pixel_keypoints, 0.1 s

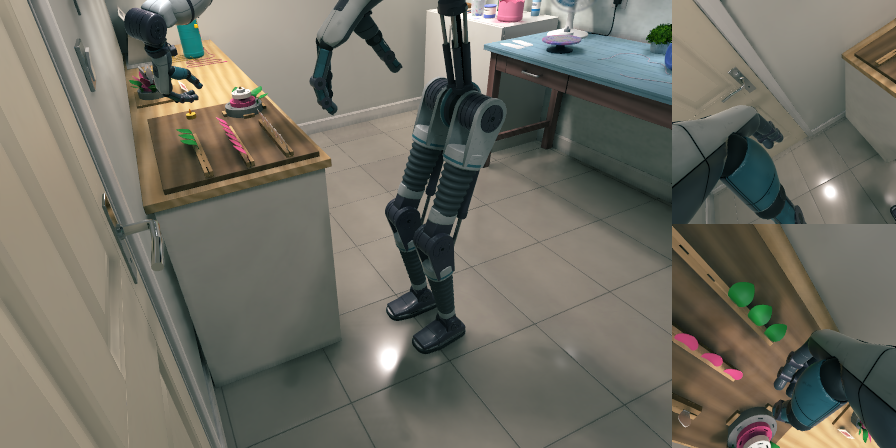R -455 -430 1458, 54 5 84, -60 73 35, 15, tips 21 40 154, 34 76 155, 9 76 154. L 45 -255 820, 34 70 62, 85 -52 12, 119, tips 22 14 152, 30 -130 154, 6 -130 154. Base. Camera 1398, -7 -83 -56

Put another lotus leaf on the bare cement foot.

R320294453353302463348317461i500500500 L501190500555261500491316500 B500500500
